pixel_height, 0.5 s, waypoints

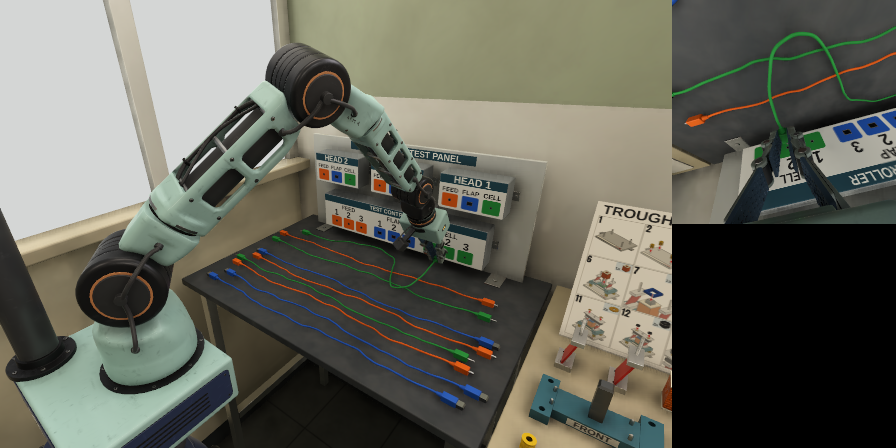R 249 487 857, 35 82 45, -78 -1 63, 13. Base. Camera 570, -1 41 91, 100 3 0

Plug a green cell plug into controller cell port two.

R435254080501499500487 B500500500
